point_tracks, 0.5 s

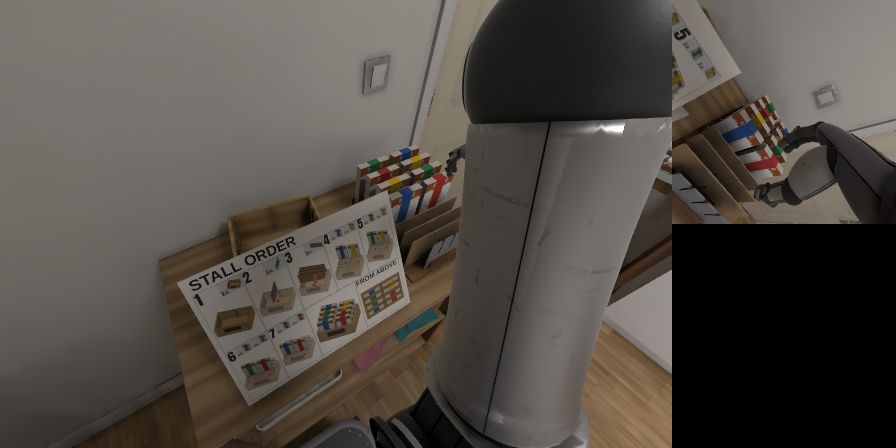R 258 -88 550, 11 49 87, -49 -73 47, 54, tips 13 5 105, 20 70 105, 5 73 105, -8 34 56. Base. Head -29 49. Camera 649, 0 -66 -75
0: (484.6, 133.6, 0.446)
1: (476.3, 191.9, 0.533)
2: (450.0, 167.9, 0.568)
3: (0.013, 0.005, 0.105)
4: (0.020, 0.070, 0.105)
5: (0.005, 0.073, 0.105)
6: (-0.008, 0.034, 0.056)
base: (0.000, 0.000, 0.000)
head: (-0.500, 0.849)

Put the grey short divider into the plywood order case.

0: (473.3, 187.6, 0.527)
1: (461.7, 224.2, 0.623)
2: (450.4, 212.7, 0.640)
3: (0.013, 0.025, 0.105)
4: (0.020, 0.055, 0.105)
5: (0.005, 0.054, 0.105)
